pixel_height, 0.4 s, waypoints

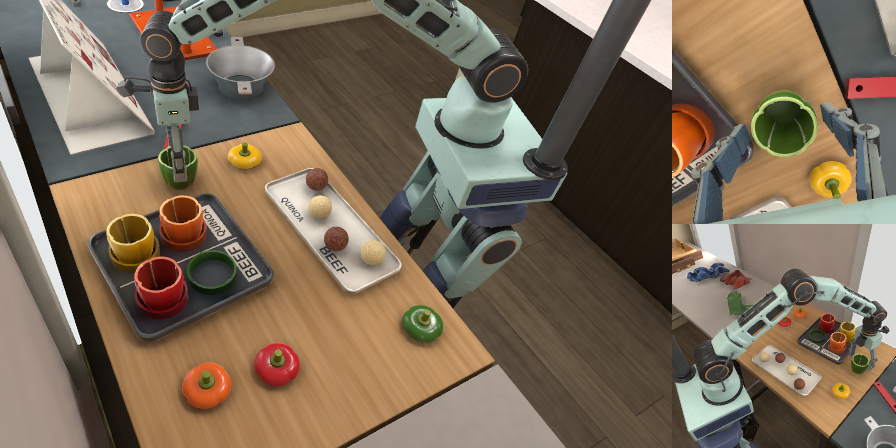R -238 804 900, 0 100 0, -29 0 96, 97. Base. Camera 872, 9 73 68, 99 -12 0

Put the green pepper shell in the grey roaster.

R176158064501501500474 B500500500
